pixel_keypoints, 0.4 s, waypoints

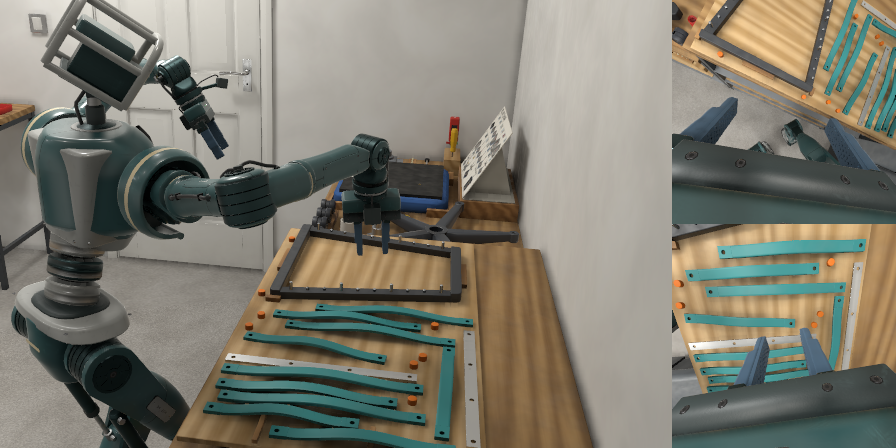R 73 47 1426, 5 87 49, 100 -6 0, 40. L -279 -183 1719, 48 83 29, 6 29 -95, 110. Base. Camera 1641, 3 -92 -38

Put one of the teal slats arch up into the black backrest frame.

R549510478537583489562597464 L358321500
